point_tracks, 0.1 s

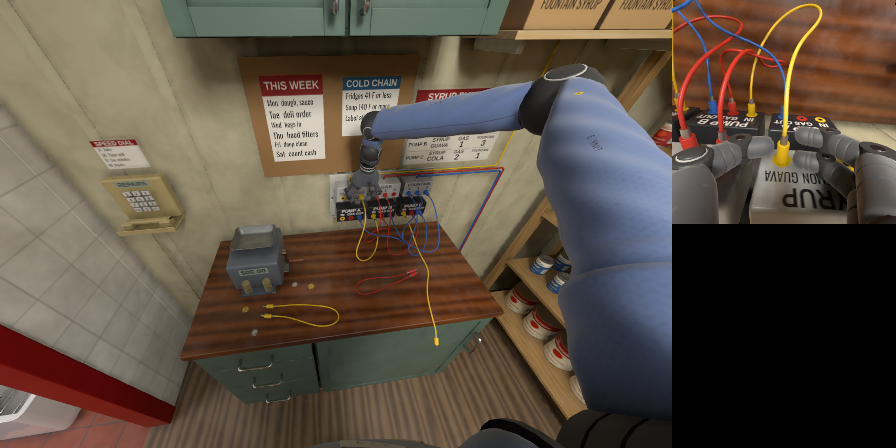R 117 -106 1009, -3 60 80, -99 10 -11, 22, tips 0 -23 159, 15 22 160, -15 21 160. Base. Camera 1732, 0 -76 -66
0: (364.5, 179.4, 0.913)
1: (365.4, 199.0, 1.011)
2: (356.3, 199.8, 1.007)
3: (0.000, -0.023, 0.159)
4: (0.015, 0.022, 0.160)
5: (-0.015, 0.021, 0.160)
base: (0.000, 0.000, 0.000)

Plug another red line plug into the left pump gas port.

0: (364.6, 178.7, 0.909)
1: (365.5, 198.5, 1.007)
2: (356.5, 199.3, 1.003)
4: (0.015, 0.021, 0.160)
5: (-0.015, 0.022, 0.160)
